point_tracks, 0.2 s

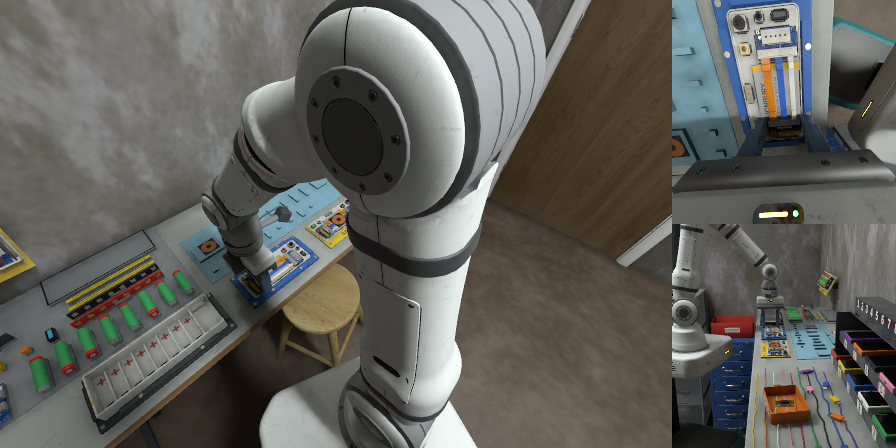R -168 120 618, 0 68 73, 71 51 -48, 47. Camera 557, 0 -68 -73
0: (245.1, 243.1, 0.530)
1: (249.3, 268.9, 0.634)
2: (267.2, 287.5, 0.602)

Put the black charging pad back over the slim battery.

0: (244.7, 242.0, 0.528)
1: (247.7, 266.7, 0.634)
2: (268.3, 288.1, 0.597)
